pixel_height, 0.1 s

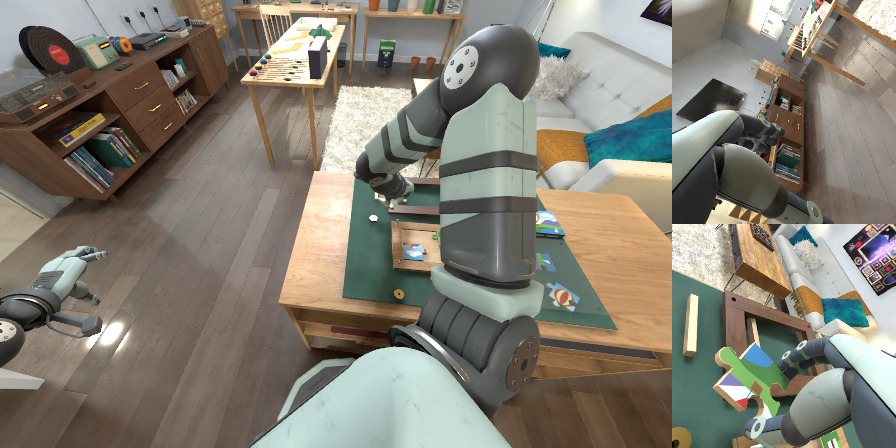R 184 505 482, 4 99 11, 76 -10 64, 51, tips 13 6 105, 19 70 105, 6 70 105, -8 35 47. L -498 439 198, -28 90 34, 15 39 -91, 81, tips 13 10 103, 18 -89 104, 3 -89 105, -11 -90 102. Base. Head -34 52. Camera 600, 0 79 61, 100 0 0

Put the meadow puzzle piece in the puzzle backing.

R409206099505473498485t501509500i500495500m500496500r500501499 L096276161500500500500 B500500500
